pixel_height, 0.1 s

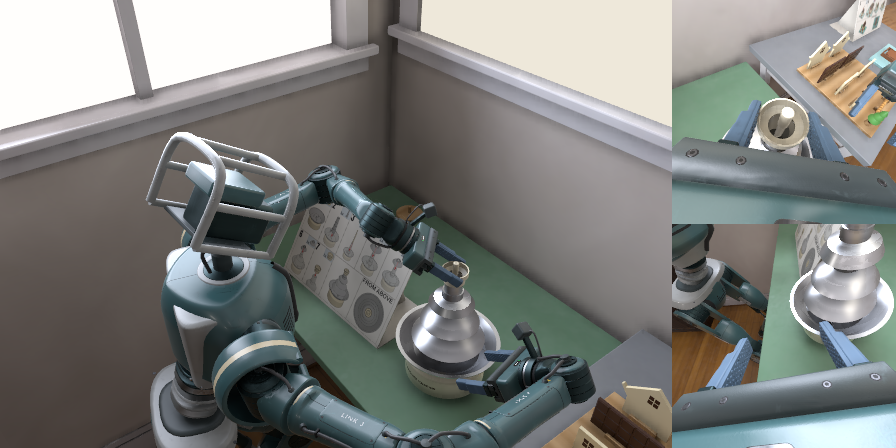R 250 921 772, -58 57 59, 71 -2 71, 85. L 238 847 981, 83 52 -21, -25 0 -97, 56. Base. Camera 1167, -2 59 81, 100 3 0

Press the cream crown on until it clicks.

R478369245500500500500 L457270318500500500490 B500500500
